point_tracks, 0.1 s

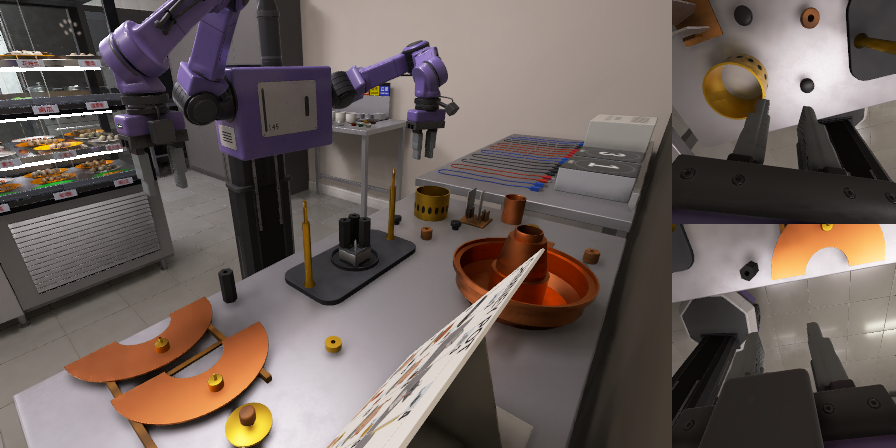R -307 -71 621, 2 91 41, -65 32 -68, 46. L 250 -201 995, 2 91 41, -93 16 -32, 30. Base. Camera 455, -2 -91 -41
0: (148.4, 113.9, 0.572)
1: (182.1, 179.1, 0.644)
2: (145.4, 188.0, 0.599)
10: (425.7, 109.5, 0.945)
11: (414.3, 153.9, 0.987)
12: (429.2, 152.2, 1.003)
base: (0.000, 0.000, 0.000)

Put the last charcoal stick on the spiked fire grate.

0: (154.7, 121.9, 0.579)
1: (185.5, 185.0, 0.654)
2: (153.5, 195.5, 0.602)
10: (425.6, 109.4, 0.945)
11: (414.3, 153.9, 0.987)
12: (429.2, 152.2, 1.003)
